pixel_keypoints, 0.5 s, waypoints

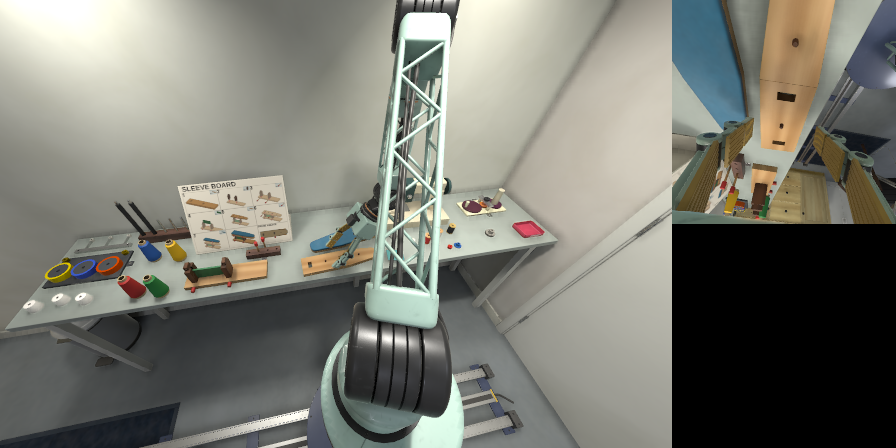R -8 126 982, -57 68 47, 25 68 -69, 102. Base. Camera 850, 0 -71 -70

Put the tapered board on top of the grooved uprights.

R508527527489537525496569527 B500500500
